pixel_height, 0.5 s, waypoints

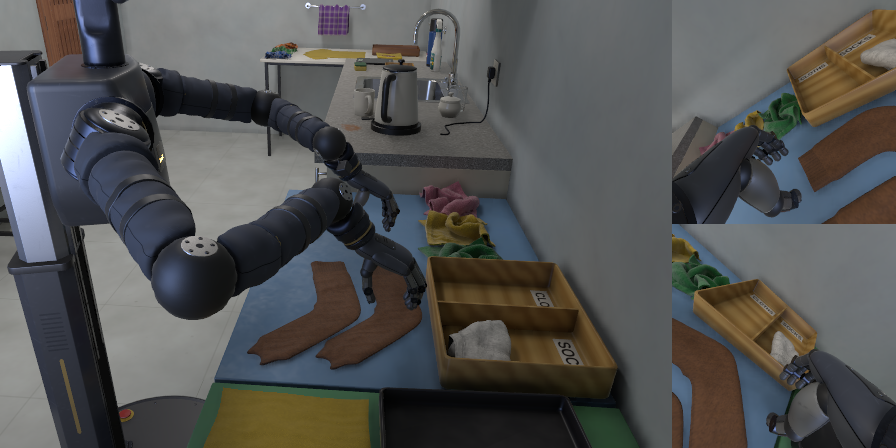R 106 536 821, 3 100 0, 100 -3 2, 50, tips 15 15 124, 21 79 125, 4 80 125, -13 80 122, -28 82 109. L 98 551 1141, 0 100 -4, -99 0 -13, 50, tips 15 -14 125, 21 -79 125, 4 -79 126, -12 -80 122, -28 -81 109. Base. Camera 670, 1 43 90, 100 -2 0

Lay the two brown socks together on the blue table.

R356316085507567501499t500500500i500500500m500500500r500500500l500500500 L384251066497509499501t500500500i500500500m500500500r500500500l500500500 B500500500
